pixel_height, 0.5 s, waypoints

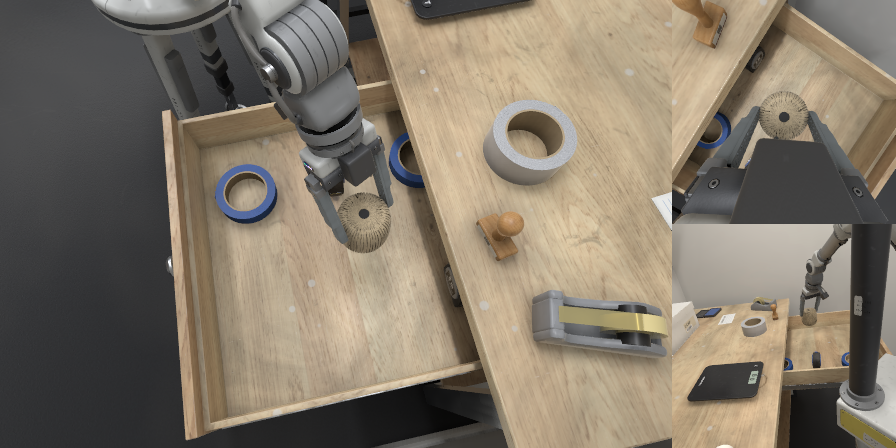R 22 512 203, 24 93 -29, -77 0 -64, 69. Camera 716, -3 94 35, 100 3 0

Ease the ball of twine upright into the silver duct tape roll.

R416144290500485500492
